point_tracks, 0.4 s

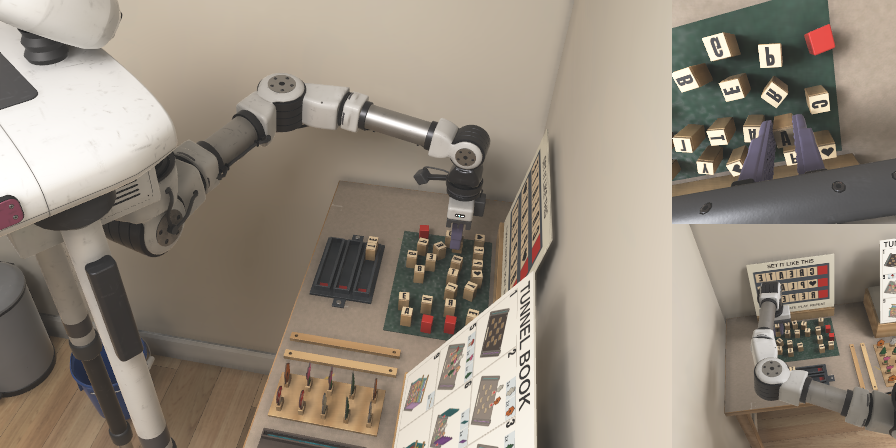R 245 30 1374, 0 76 64, 21 -63 75, 19. Base. Camera 966, 0 -76 -65
0: (461.9, 191.2, 1.296)
1: (454.2, 244.1, 1.359)
2: (455.7, 231.8, 1.388)
base: (0.000, 0.000, 0.000)

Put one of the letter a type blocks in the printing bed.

0: (456.7, 180.4, 1.276)
1: (447.3, 233.3, 1.342)
2: (452.5, 223.7, 1.365)
